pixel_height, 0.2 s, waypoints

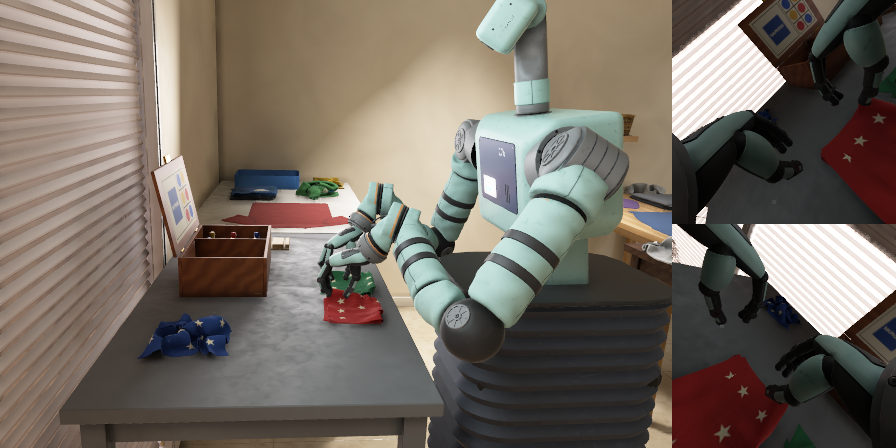R 18 395 1139, -2 98 -18, -95 -8 -30, 22, tips 13 22 105, 18 57 106, 3 57 105. L 16 392 1030, -12 98 16, 98 14 -14, 22, tips 13 -22 104, 18 -57 105, 4 -57 106. Base. Camera 478, 1 24 97, 100 -3 0

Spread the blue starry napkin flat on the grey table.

R320275086501498512500t500500500i500500500m500500500 L321294087497502508501t500500500i500500500m500500500 B500500500
